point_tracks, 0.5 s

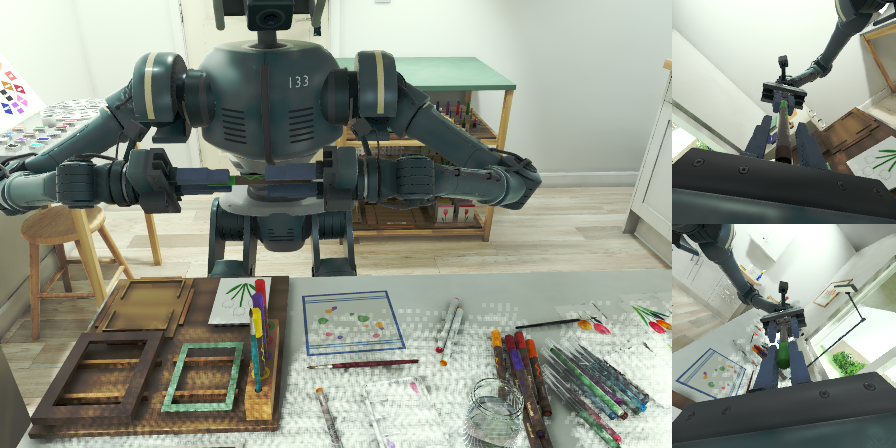R -169 -64 754, 100 -3 3, 1 -45 -89, 15. L -92 -64 757, -100 2 -3, -2 46 89, 34. Base. Camera 601, 0 -88 -48
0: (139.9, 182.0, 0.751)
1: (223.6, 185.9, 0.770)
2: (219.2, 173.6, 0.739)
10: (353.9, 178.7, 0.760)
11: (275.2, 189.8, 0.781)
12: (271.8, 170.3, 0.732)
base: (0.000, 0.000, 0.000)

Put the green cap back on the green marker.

0: (139.4, 181.0, 0.749)
1: (222.5, 184.3, 0.763)
2: (220.2, 176.9, 0.744)
10: (385.2, 177.9, 0.761)
11: (305.8, 189.0, 0.782)
12: (304.4, 169.5, 0.734)
